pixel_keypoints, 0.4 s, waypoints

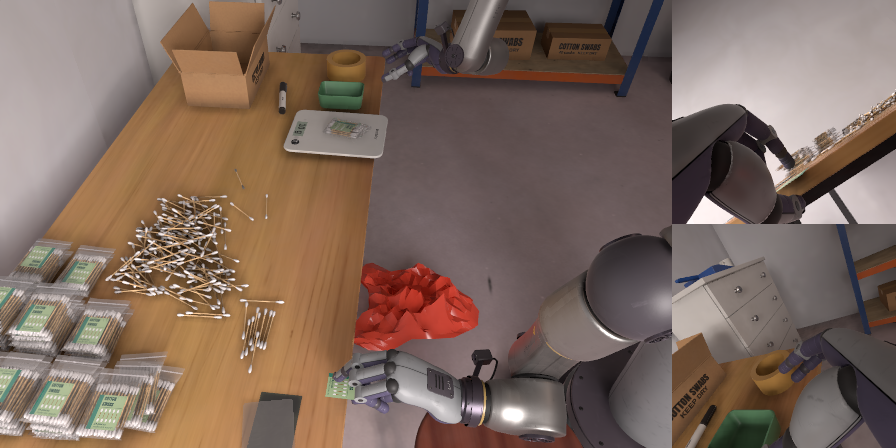R 125 -372 1266, -86 29 42, 12 -69 72, 89, tips 16 -1 137, 27 104 138, 5 104 138, -11 30 88. L 22 234 764, -83 34 44, 55 66 52, 11, tips 16 -28 137, 25 -75 138, 6 -37 99, -11 -31 88. Camera 695, -1 -73 -68

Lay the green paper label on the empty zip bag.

R599231500550281498553246502t500500500i500500500m500500500r500500500 L594713496521748493514736501t500489500i499510500m500500500r500500499
